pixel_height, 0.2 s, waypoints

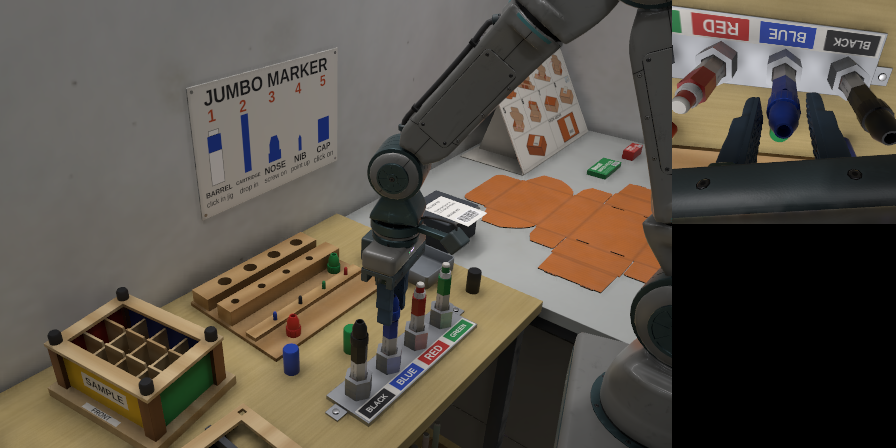R 81 542 713, 0 100 0, -50 0 -87, 33. Camera 652, 0 49 87, 100 0 0

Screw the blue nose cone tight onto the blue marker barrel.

R390307110500501500488
